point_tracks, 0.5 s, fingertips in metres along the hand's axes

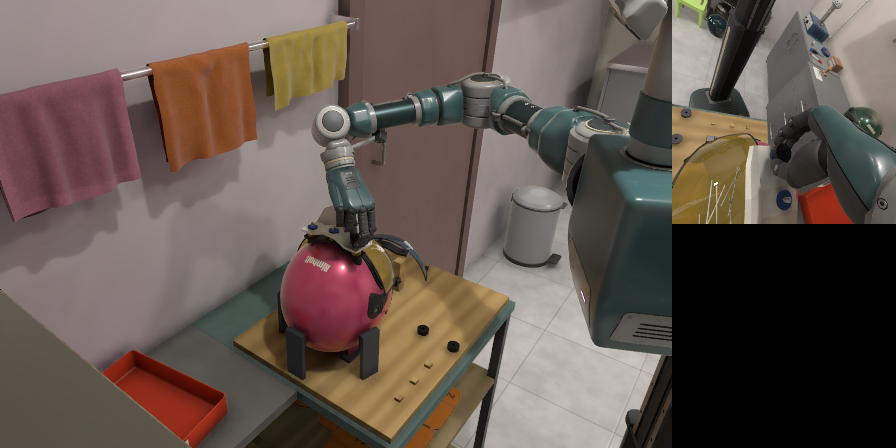R 43 24 1076, -1 87 49, 41 46 -79, 18, tips 15 31 123, 24 62 125, 6 66 125, -10 43 56, -22 41 51. Base. Camera 1639, 0 -87 -50
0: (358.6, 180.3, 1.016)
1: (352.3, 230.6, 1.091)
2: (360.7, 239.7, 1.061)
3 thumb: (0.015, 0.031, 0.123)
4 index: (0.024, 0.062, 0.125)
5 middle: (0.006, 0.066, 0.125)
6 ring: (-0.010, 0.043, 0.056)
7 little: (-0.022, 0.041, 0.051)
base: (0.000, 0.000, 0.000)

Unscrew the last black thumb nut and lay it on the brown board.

0: (356.7, 178.1, 1.015)
1: (349.5, 231.9, 1.079)
2: (360.4, 234.4, 1.071)
3 thumb: (0.015, 0.041, 0.121)
4 index: (0.022, 0.056, 0.123)
5 middle: (0.006, 0.058, 0.123)
7 little: (-0.021, 0.041, 0.051)
